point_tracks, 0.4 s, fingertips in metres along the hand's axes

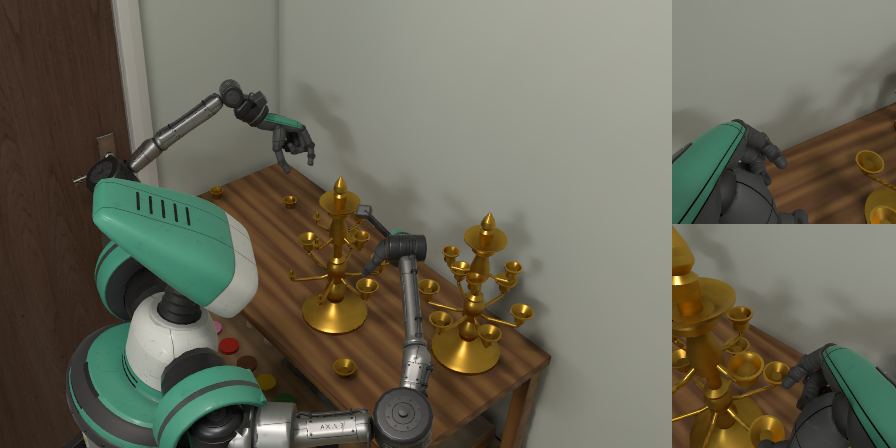R 82 76 1735, -45 50 74, 52 -52 68, 38, tips 15 10 125, 15 83 126, 6 44 74, -10 40 66, -21 39 60. L -86 -138 1937, 26 95 19, -84 32 -43, 29, tips 15 -16 125, 15 -77 126, 6 -44 74, -10 -40 66, -22 -39 59. Base. Camera 1336, 4 -79 -61
0: (404.8, 231.2, 1.647)
1: (367.8, 267.8, 1.715)
2: (381.6, 252.3, 1.755)
3 thumb: (0.015, 0.010, 0.125)
4 index: (0.015, 0.083, 0.126)
5 middle: (0.006, 0.044, 0.074)
6 ring: (-0.010, 0.040, 0.066)
7 little: (-0.021, 0.039, 0.060)
10: (283.2, 112.3, 1.913)
11: (288.2, 166.0, 1.926)
12: (306.7, 159.8, 1.948)
13 thumb: (0.015, -0.016, 0.125)
14 index: (0.015, -0.077, 0.126)
15 middle: (0.006, -0.044, 0.074)
16 ring: (-0.010, -0.040, 0.066)
17 little: (-0.022, -0.039, 0.059)
base: (0.000, 0.000, 0.000)

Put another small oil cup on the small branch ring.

0: (404.9, 231.3, 1.647)
1: (367.9, 267.9, 1.715)
2: (381.7, 252.4, 1.755)
5 middle: (0.006, 0.043, 0.074)
7 little: (-0.021, 0.039, 0.059)
10: (260.0, 117.9, 1.952)
11: (273.1, 169.1, 1.971)
12: (287.2, 160.2, 2.002)
14 index: (0.015, -0.077, 0.125)
17 little: (-0.021, -0.039, 0.059)
